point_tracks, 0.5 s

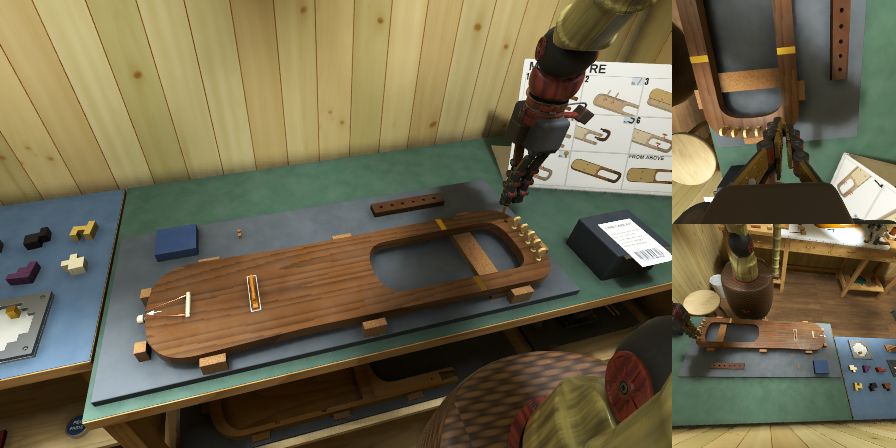R 349 -61 799, -1 73 68, -21 -67 72, 4. Camera 622, 0 -73 -68
0: (530.3, 139.7, 0.718)
1: (512.8, 195.9, 0.791)
2: (506.7, 188.6, 0.808)

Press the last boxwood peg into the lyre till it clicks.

0: (535.3, 146.4, 0.719)
1: (517.2, 201.4, 0.793)
2: (511.6, 195.3, 0.807)
